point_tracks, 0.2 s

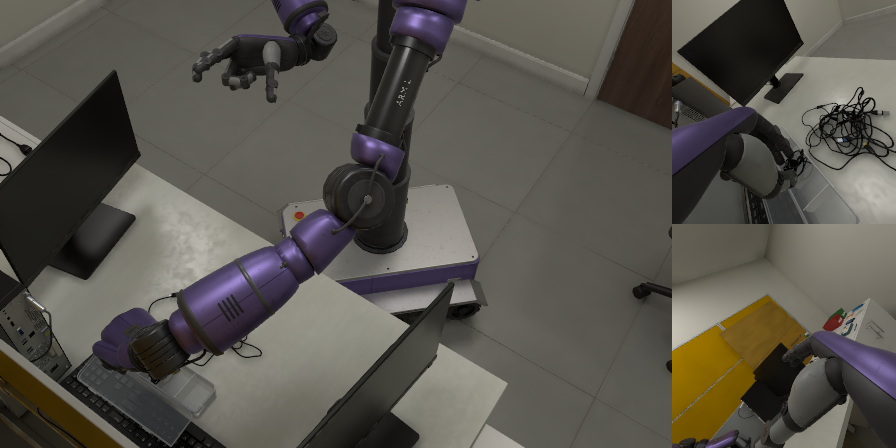R -262 -368 1851, -26 75 -61, -95 -32 1, 168, tips 26 -19 216, 41 182 219, 11 184 219, -17 71 115, -37 68 105. L -413 317 1607, -2 63 78, 71 56 -44, 25, tips 26 -56 217, 42 -108 219, 11 -108 218, -17 -71 113, -37 -68 102. Camera 2286, 2 -63 -78
0: (250.1, 54.6, 1.924)
1: (268.7, 93.7, 1.849)
2: (200.7, 70.8, 1.852)
3: (0.026, -0.019, 0.216)
4: (0.041, 0.182, 0.219)
5: (0.011, 0.184, 0.219)
6: (-0.017, 0.071, 0.115)
7: (-0.037, 0.068, 0.105)
10: (142.6, 336.3, 1.514)
11: (158.9, 369.3, 1.597)
12: (147.1, 356.4, 1.617)
13: (0.026, -0.056, 0.217)
14: (0.042, -0.108, 0.219)
15: (0.011, -0.108, 0.218)
16: (-0.017, -0.071, 0.113)
17: (-0.037, -0.068, 0.102)

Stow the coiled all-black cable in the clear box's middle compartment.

0: (250.2, 54.4, 1.924)
1: (268.8, 93.6, 1.849)
2: (200.9, 70.7, 1.852)
4: (0.041, 0.182, 0.218)
5: (0.011, 0.183, 0.219)
6: (-0.018, 0.070, 0.115)
7: (-0.037, 0.069, 0.104)
10: (141.2, 333.1, 1.503)
11: (157.6, 366.3, 1.587)
12: (145.9, 353.6, 1.606)
13: (0.027, -0.057, 0.217)
14: (0.041, -0.107, 0.220)
15: (0.011, -0.108, 0.219)
17: (-0.037, -0.069, 0.102)
